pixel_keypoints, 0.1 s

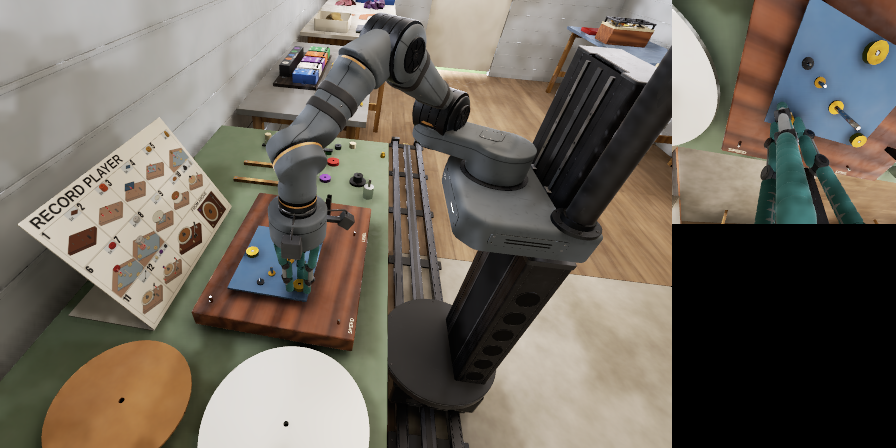R -76 121 704, -6 75 66, -82 -41 40, 25. Base. Camera 651, 6 -75 -66

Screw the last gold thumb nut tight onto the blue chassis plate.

R463525501465593505461582497
